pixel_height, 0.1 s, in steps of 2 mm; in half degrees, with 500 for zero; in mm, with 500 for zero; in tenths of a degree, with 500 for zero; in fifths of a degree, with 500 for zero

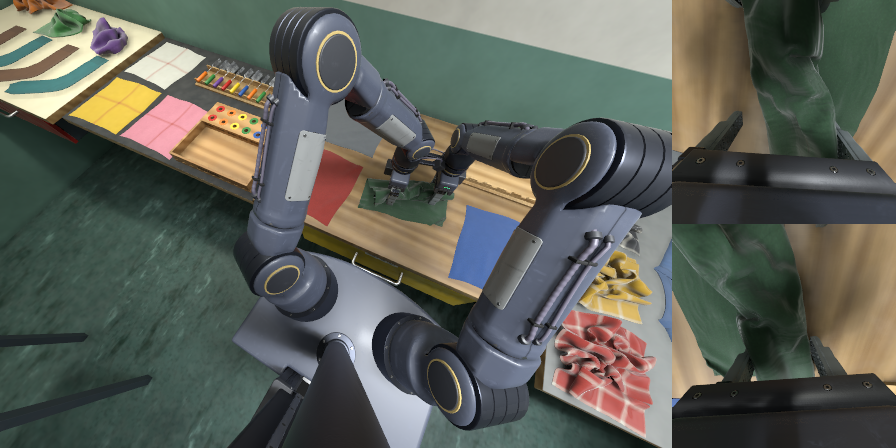R 311 627 388, 0 100 0, 28 0 96, 66. L 185 624 407, 2 100 8, -28 9 -96, 105. Base. Head 30 66. Camera 1463, 0 92 40, 100 0 0

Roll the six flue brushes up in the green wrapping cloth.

R433191418500500500500 L393186417493500502500
